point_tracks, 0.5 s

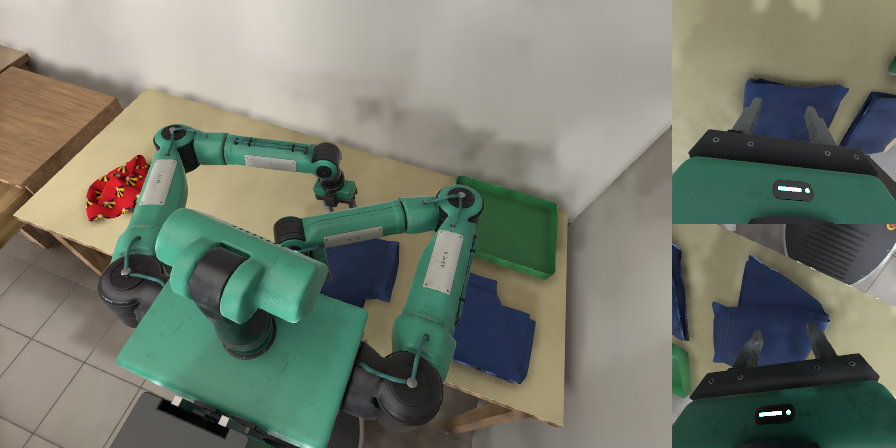R -55 152 967, 21 59 78, -96 28 5, 65. L 19 -35 1093, 21 60 77, 92 15 -37, 65. Base. Camera 1006, 4 -55 -84
0: (301.0, 257.1, 0.873)
1: (329.5, 276.3, 0.964)
2: (298.7, 285.1, 0.969)
10: (332.5, 183.7, 1.000)
11: (354.7, 213.4, 1.077)
12: (328.3, 209.4, 1.108)
base: (0.000, 0.000, 0.000)

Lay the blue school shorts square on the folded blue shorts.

0: (285.4, 253.6, 0.889)
1: (315.8, 278.5, 0.968)
2: (286.2, 277.8, 0.992)
10: (319.5, 183.2, 1.014)
11: (343.5, 212.5, 1.087)
12: (317.9, 209.2, 1.121)
